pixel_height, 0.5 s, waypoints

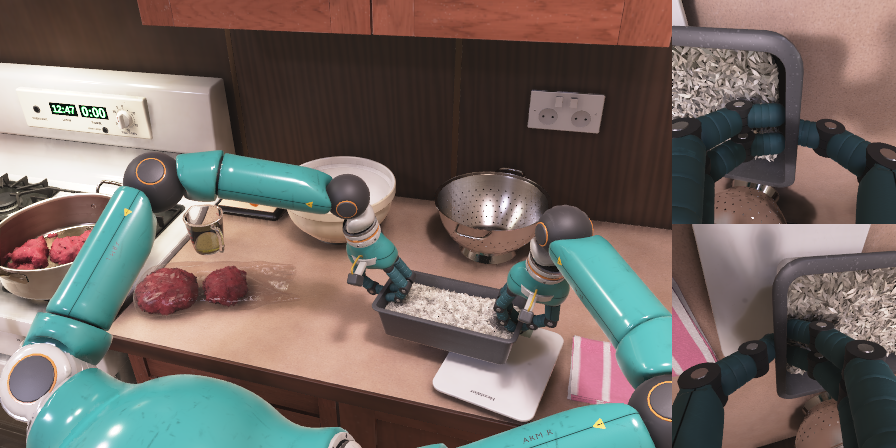R 256 727 801, -10 95 29, -90 -22 39, 0, tips 0 -9 144, 12 8 146, -12 7 146. L 52 746 907, 28 96 9, -85 20 48, 0, tips 0 9 130, 12 -7 131, -12 -6 131. Camera 836, -3 54 84, 100 6 0

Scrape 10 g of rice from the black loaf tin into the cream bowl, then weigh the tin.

R570350106500507499500t500529480i500476486m500476486 L429314087501507501500t500483485i500516490m500516490
